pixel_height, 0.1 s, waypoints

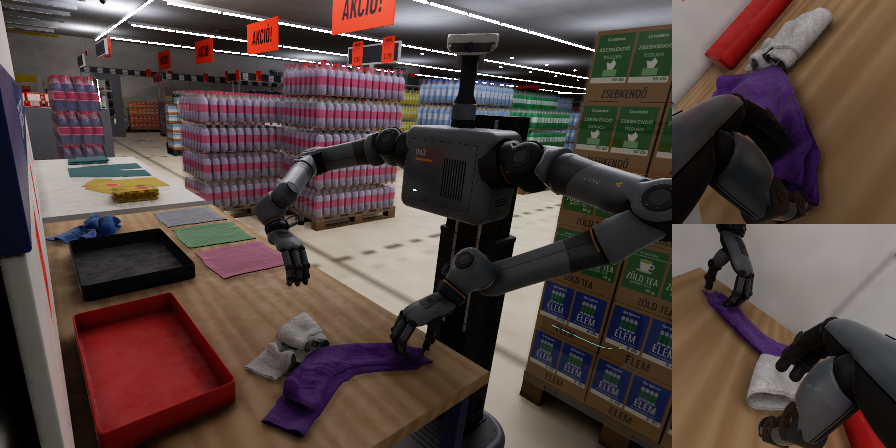R -84 435 933, 16 94 -30, 44 -34 -83, 50, tips 17 13 123, 27 80 125, 6 80 125, -16 80 121. L 197 513 768, -3 100 -1, 97 4 26, 48, tips 17 -14 123, 26 -79 125, 6 -79 125, -15 -79 121. Base. Camera 537, 1 29 96, 100 -4 0

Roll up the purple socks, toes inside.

R296277102499500499501t500500500i500500500m500500500r500500500 L412346019500500500499t500500500i500501500m500499500r500500500
